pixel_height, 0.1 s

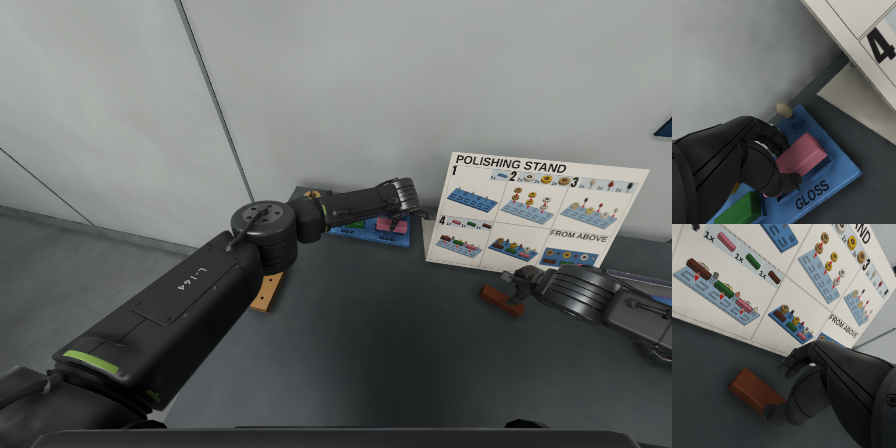R 414 497 231, 0 100 0, 61 0 79, 42, tips 13 12 104, 20 66 106, 5 67 106, -8 34 55, -18 33 50. L 169 503 453, -3 100 -3, -21 -3 -98, 25, tips 13 -20 105, 20 -58 104, 5 -58 105, -9 -36 47, -18 -35 42. Base. Head 0 48. Camera 557, 0 74 67, 100 0 0

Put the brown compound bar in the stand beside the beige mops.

R512291058500500500499t500500500i500500500r500500500l500500500 L391223050500500500485t501482495i499510497m500508497r500500500l500500500 B500500500
